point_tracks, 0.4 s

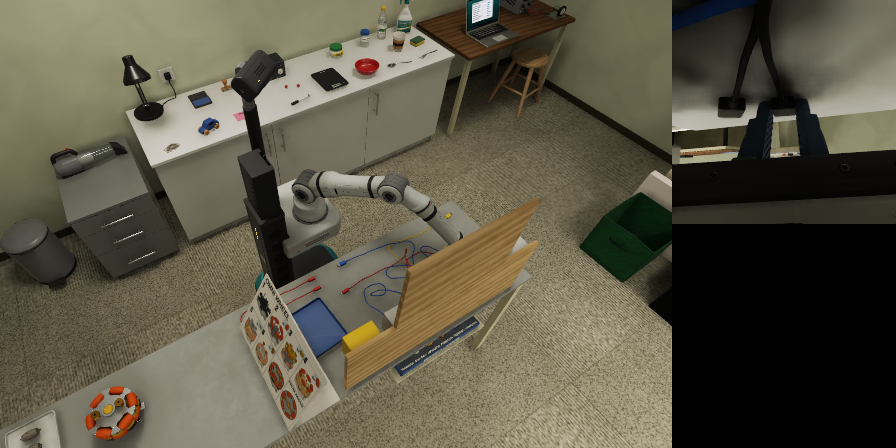R 651 142 1752, 68 21 71, -38 -72 58, 20. Base. Camera 1481, -1 -62 -78
0: (475.3, 251.9, 1.668)
1: (490.4, 259.9, 1.741)
2: (484.8, 252.7, 1.764)
base: (0.000, 0.000, 0.000)

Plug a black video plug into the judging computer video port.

0: (477.3, 248.8, 1.649)
1: (491.0, 255.1, 1.728)
2: (488.2, 251.5, 1.740)
